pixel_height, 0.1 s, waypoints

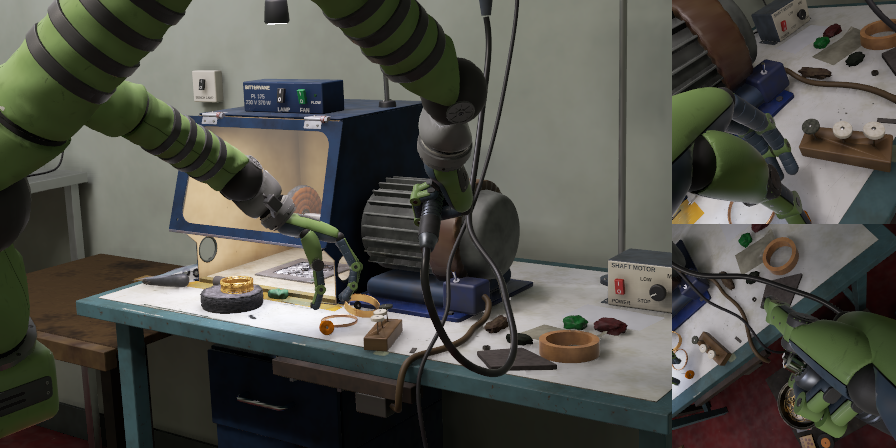R 64 295 1448, -65 53 54, 73 64 25, 0, tips 73 113 91, 22 34 57, 5 35 55. L -33 498 1823, 16 97 -18, -93 8 -37, 38, tips 15 -14 147, 23 -67 144, 6 -67 144. Camera 565, -1 20 98, 100 4 0

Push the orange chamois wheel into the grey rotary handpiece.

R394218270499500499500t501499500i500508499m500502499 L324301057513510514499t500500500m500500500
